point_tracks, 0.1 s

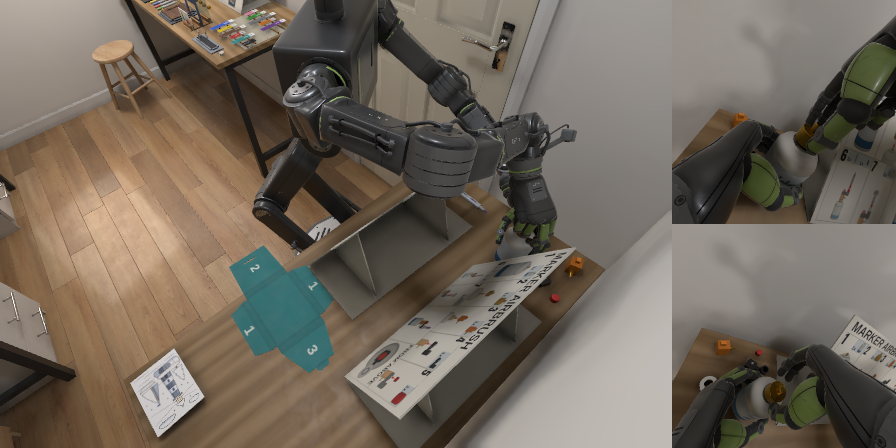R 421 11 792, 9 59 80, 27 76 -59, 39, tips 15 19 125, 24 74 126, 6 73 125, -10 41 66, -21 40 59. L 429 53 857, -49 87 -7, -81 -42 40, 59, tips 15 -10 124, 21 -83 125, 3 -85 125, -12 -84 121, -28 -80 109. Base. Camera 825, -9 -59 -80
0: (546.1, 192.4, 0.695)
1: (517.8, 217.9, 0.809)
2: (533.4, 238.5, 0.775)
3: (0.015, 0.019, 0.125)
4: (0.024, 0.074, 0.126)
5: (0.006, 0.073, 0.125)
6: (-0.010, 0.041, 0.066)
7: (-0.021, 0.040, 0.059)
10: (537.3, 201.8, 0.864)
11: (498.3, 238.1, 0.872)
12: (531.8, 252.9, 0.841)
13: (0.015, -0.010, 0.124)
14: (0.021, -0.083, 0.125)
15: (0.003, -0.085, 0.125)
16: (-0.012, -0.084, 0.121)
17: (-0.028, -0.080, 0.109)
base: (0.000, 0.000, 0.000)

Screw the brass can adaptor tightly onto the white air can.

0: (547.1, 192.7, 0.695)
1: (514.4, 220.2, 0.807)
2: (538.7, 235.9, 0.777)
6: (-0.010, 0.041, 0.065)
7: (-0.021, 0.039, 0.060)
10: (537.4, 201.9, 0.864)
11: (501.5, 239.6, 0.869)
12: (528.6, 251.6, 0.844)
13: (0.016, -0.031, 0.121)
14: (0.021, -0.072, 0.124)
15: (0.004, -0.079, 0.124)
16: (-0.012, -0.082, 0.121)
